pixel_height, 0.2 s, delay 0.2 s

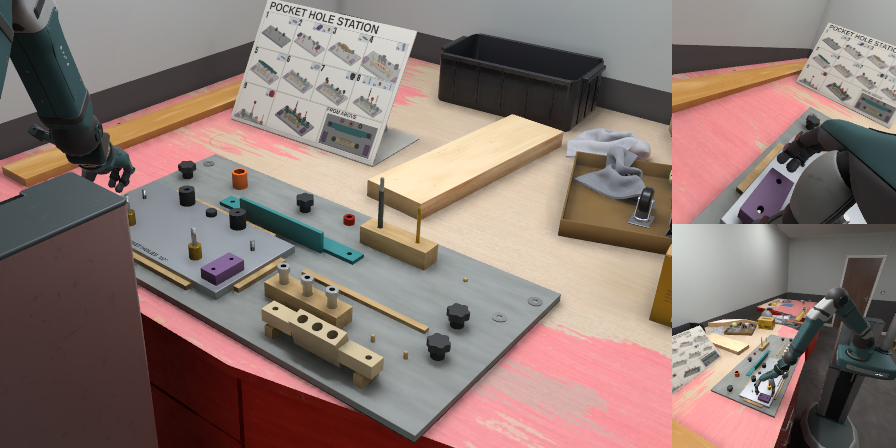R -422 706 1325, -32 93 19, 49 -1 87, 64, tips 15 7 125, 24 86 126, 6 86 125. Base. Camera 779, 1 50 87, 100 -1 0

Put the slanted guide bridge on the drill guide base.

R114190109512508497483t500508500i500491500m500491500 B500500500
